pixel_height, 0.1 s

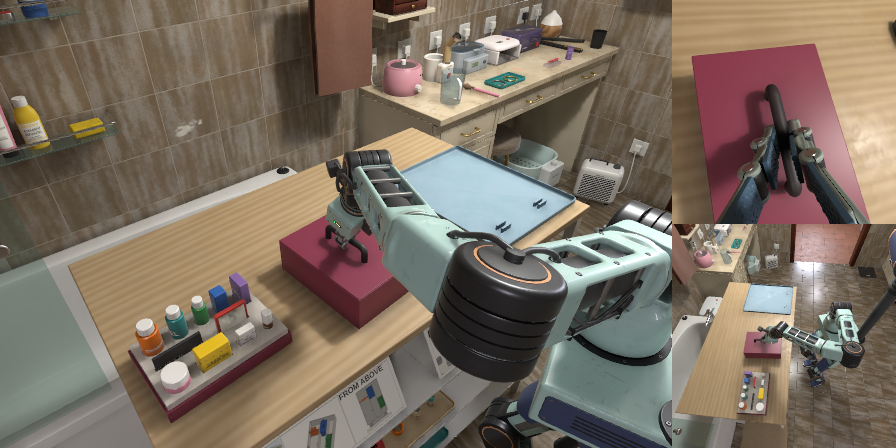R 7 587 746, -11 85 52, 70 -30 65, 12. Base. Camera 706, -2 60 80, 100 3 0

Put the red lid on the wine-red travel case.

R345230135500500500494
